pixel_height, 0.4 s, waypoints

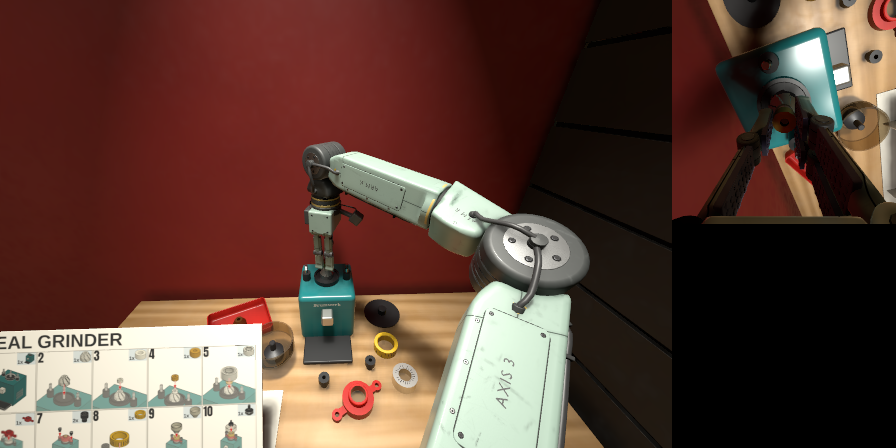R -24 365 494, 0 100 0, -28 0 -96, 20. Base. Camera 577, 0 47 88, 100 0 0

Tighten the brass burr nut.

R326258212500459500510 B500500500
